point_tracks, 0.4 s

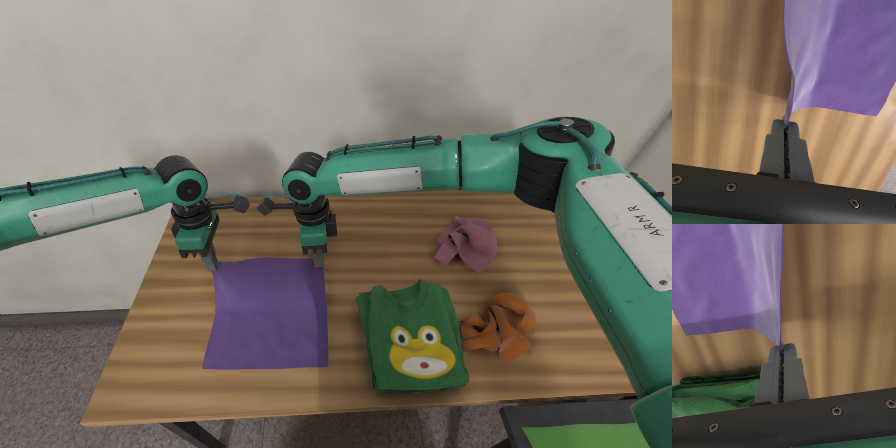R -38 78 696, 7 77 64, -5 -64 77, 2. L -268 85 688, 1 77 64, 5 64 -77, 2. Base. Head -3 46. Camera 1430, 0 -69 -72
0: (311.5, 215.7, 0.619)
1: (317.8, 262.5, 0.687)
2: (317.7, 255.2, 0.704)
10: (194.6, 219.1, 0.612)
11: (209.3, 266.1, 0.680)
12: (211.8, 258.6, 0.697)
base: (0.000, 0.000, 0.000)
head: (-0.053, 0.798)

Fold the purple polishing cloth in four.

0: (311.9, 215.2, 0.619)
1: (317.8, 261.1, 0.689)
2: (317.7, 254.4, 0.704)
10: (194.5, 219.2, 0.612)
11: (209.8, 265.2, 0.683)
12: (212.0, 258.3, 0.698)
